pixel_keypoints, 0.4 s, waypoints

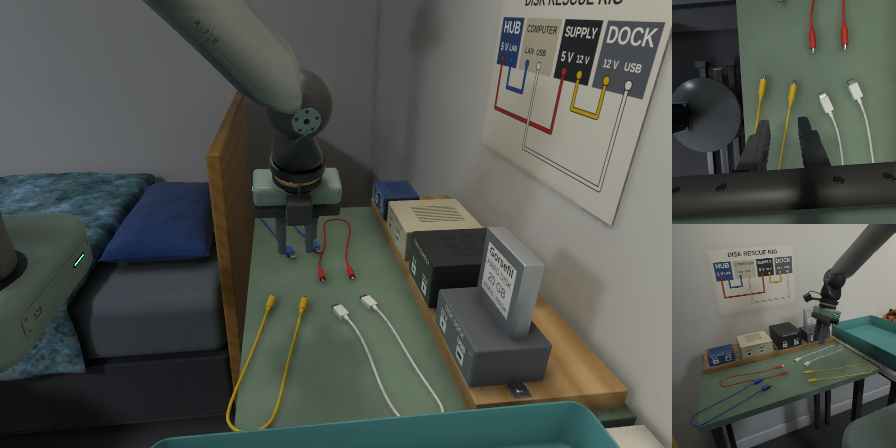R -59 29 656, -8 73 68, 99 -4 16, 28. Base. Camera 455, 1 -90 -43

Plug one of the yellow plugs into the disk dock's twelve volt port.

R459512612450581619480584603 B500500500
